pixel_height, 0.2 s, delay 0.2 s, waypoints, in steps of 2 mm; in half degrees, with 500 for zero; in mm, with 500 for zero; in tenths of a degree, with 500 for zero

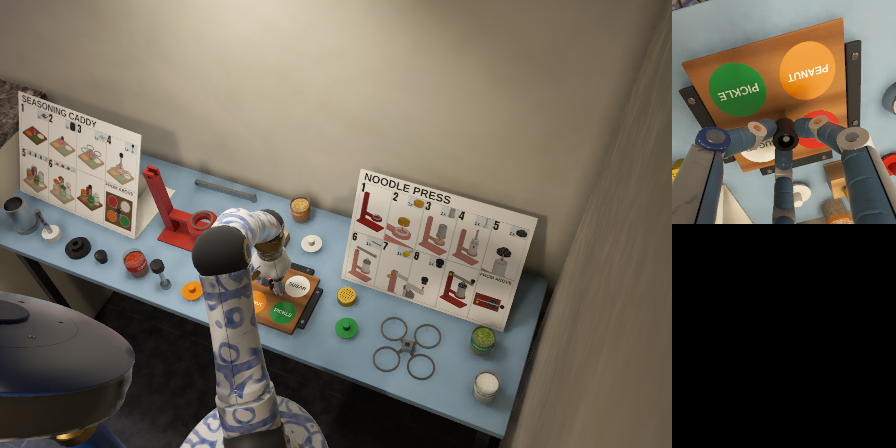R -223 1369 881, -7 100 6, -38 -9 92, 19, tips 0 -17 146, 16 9 146, -15 8 145. Base. Camera 2195, -4 79 61, 100 5 0

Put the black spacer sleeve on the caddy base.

R274284408499500498485t500504498i495495497m505499498
